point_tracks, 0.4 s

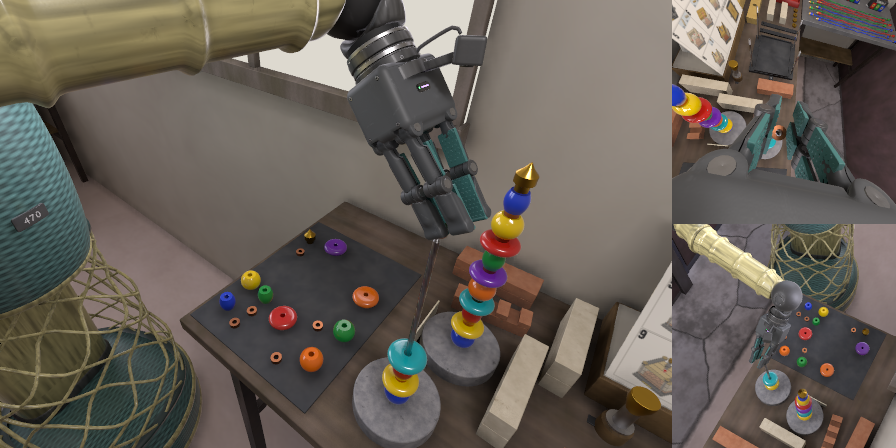R 114 -12 360, 44 89 9, -71 41 -57, 19. Camera 605, 3 -79 -61
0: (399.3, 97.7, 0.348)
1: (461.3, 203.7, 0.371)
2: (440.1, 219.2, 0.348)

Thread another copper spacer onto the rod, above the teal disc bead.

0: (397.6, 115.9, 0.359)
1: (456.0, 219.3, 0.379)
2: (439.4, 232.1, 0.362)
